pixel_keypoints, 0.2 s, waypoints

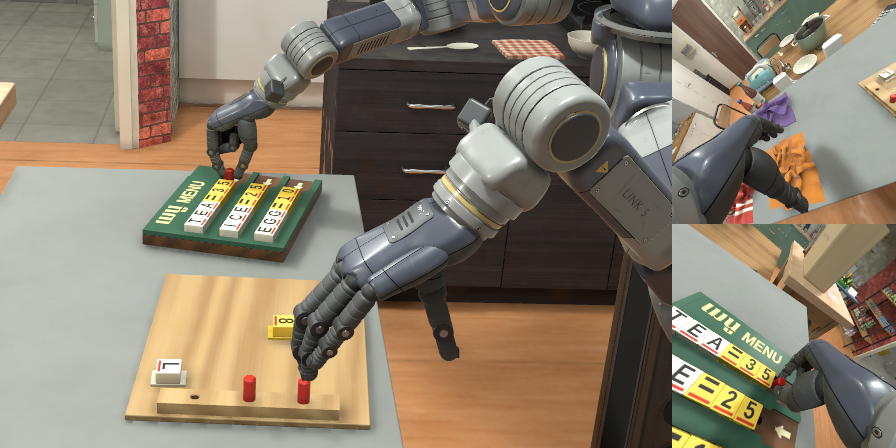R -168 -85 1778, -6 91 42, -98 -14 15, 2, tips 15 35 124, 16 59 125, 7 45 63, -10 42 56, -22 41 51. L 34 102 910, -5 91 41, 99 -1 15, 96, tips 15 12 123, 21 -106 124, 4 -106 125, -13 -107 122, -28 -104 102. Base. Camera 716, 5 -91 -41

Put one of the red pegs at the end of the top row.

R396317501399424502389423501t501510497i501490497m500500500r500500500l500500500 L551484500 B500500500
